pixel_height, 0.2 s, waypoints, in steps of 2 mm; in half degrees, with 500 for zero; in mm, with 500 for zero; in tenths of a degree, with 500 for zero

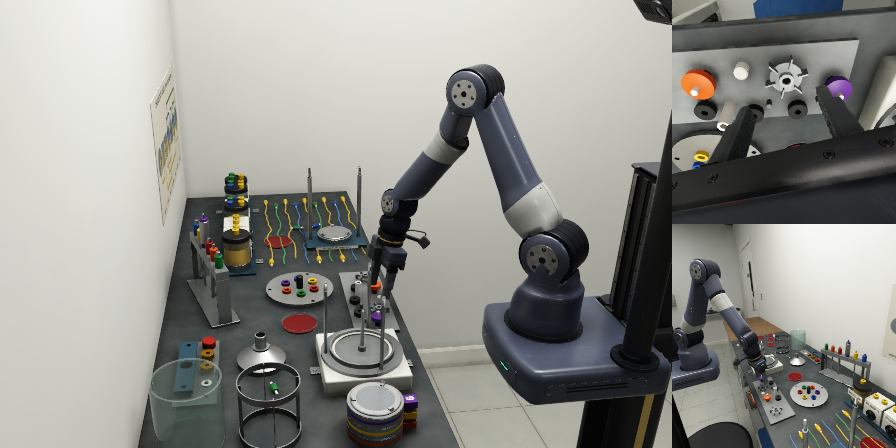R 111 785 1432, -19 98 -6, 35 1 -94, 66. Base. Camera 1713, 0 39 92, 100 0 0

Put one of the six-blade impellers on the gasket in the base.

R378289461 B500500500
